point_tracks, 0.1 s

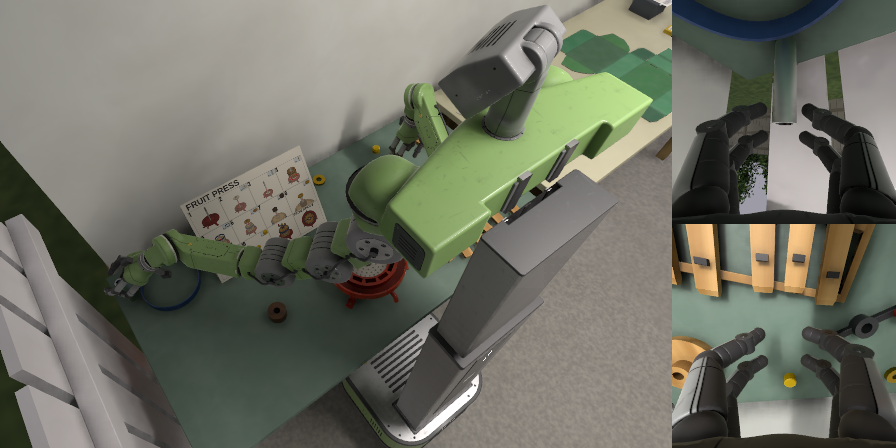R 241 -241 1573, -4 56 82, -82 46 -35, 40, tips 18 -28 147, 18 28 146, -18 28 146, -18 -28 146. L -623 166 1284, -78 42 46, 11 82 -56, 38, tips 19 27 147, 18 -27 147, -18 -27 147, -18 27 147. Base. Camera 1220, 0 -56 -83
0: (410.5, 128.1, 1.474)
1: (411.0, 150.1, 1.584)
2: (397.8, 157.1, 1.563)
3: (0.018, -0.028, 0.147)
4: (0.018, 0.028, 0.146)
5: (-0.018, 0.028, 0.146)
6: (-0.018, -0.028, 0.146)
10: (139.9, 265.5, 1.229)
11: (113.6, 290.6, 1.268)
12: (116.9, 272.4, 1.300)
13: (0.019, 0.027, 0.147)
14: (0.018, -0.027, 0.147)
15: (-0.018, -0.027, 0.147)
16: (-0.018, 0.027, 0.147)
base: (0.000, 0.000, 0.000)

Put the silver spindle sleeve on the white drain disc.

0: (410.7, 128.1, 1.474)
1: (411.1, 150.1, 1.584)
2: (397.8, 157.1, 1.562)
10: (140.0, 265.5, 1.229)
11: (113.9, 289.3, 1.270)
12: (116.7, 273.6, 1.298)
13: (0.019, 0.021, 0.147)
14: (0.018, -0.021, 0.147)
15: (-0.018, -0.021, 0.147)
16: (-0.018, 0.021, 0.147)
